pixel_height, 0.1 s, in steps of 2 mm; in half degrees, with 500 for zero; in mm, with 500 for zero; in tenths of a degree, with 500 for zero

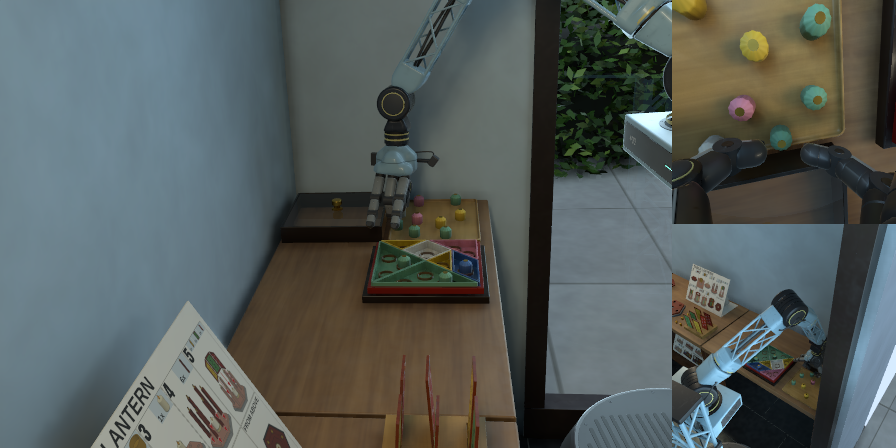R 107 705 1808, -3 100 -8, -35 -9 -93, 33, tips 0 -29 158, 30 125 157, 0 27 160, -30 123 159. Base. Camera 1551, -2 37 93, 100 6 0

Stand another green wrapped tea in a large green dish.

R396216419501500500500t500500500i500500500m500500500r500502498 B500500500
